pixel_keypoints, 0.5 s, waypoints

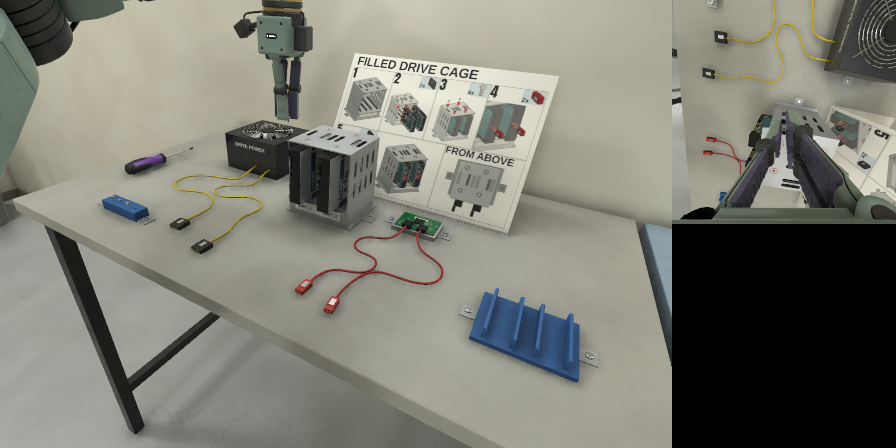R -92 -206 677, -4 86 50, 31 -46 83, 5. Base. Camera 368, 4 -86 -51

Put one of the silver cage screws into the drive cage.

R492227565492333560487327563 B499500500
